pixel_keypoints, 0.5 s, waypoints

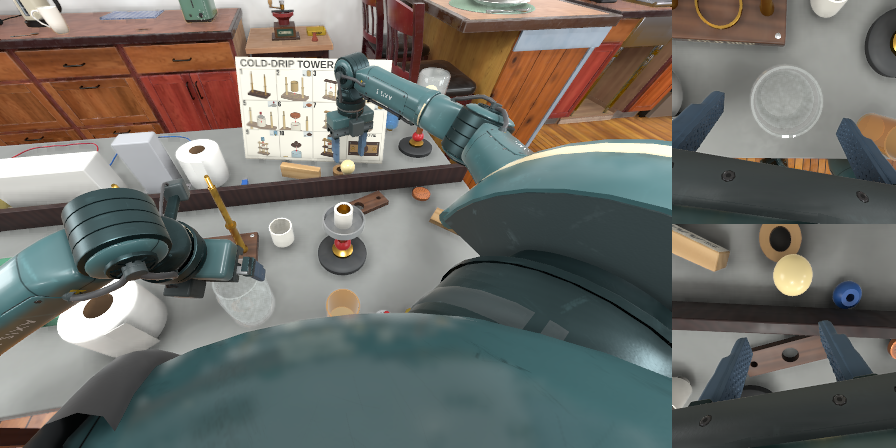R 36 -196 699, 1 65 76, 91 -32 27, 66. L -184 81 408, 0 35 94, 100 2 -1, 110. Base. Head -38 50. Camera 540, 0 -64 -77

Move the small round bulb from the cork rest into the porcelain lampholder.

R512330569498395562524385560 L345547501 B500500500 E500500
